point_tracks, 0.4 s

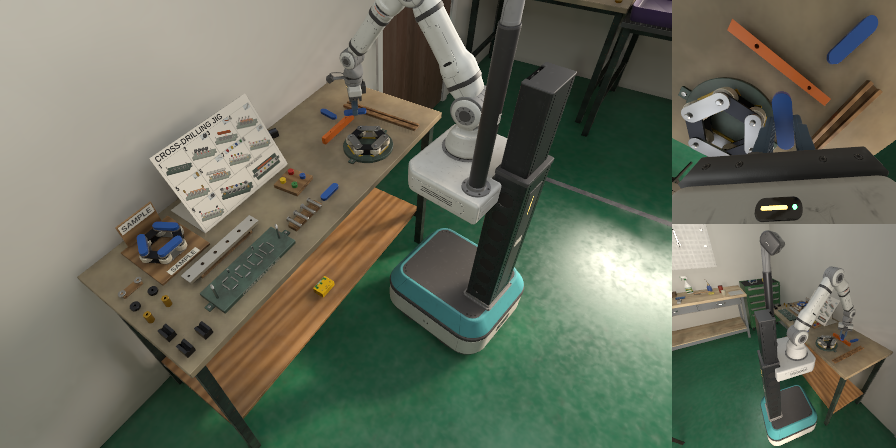R 74 -450 1781, 7 66 75, -10 -74 66, 25. Base. Camera 1136, -8 -66 -75
0: (352.4, 81.8, 1.691)
1: (354.5, 112.2, 1.766)
2: (353.1, 105.6, 1.796)
base: (0.000, 0.000, 0.000)

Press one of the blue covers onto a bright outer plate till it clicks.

0: (365.5, 89.5, 1.653)
1: (366.0, 119.7, 1.732)
2: (366.6, 114.1, 1.755)
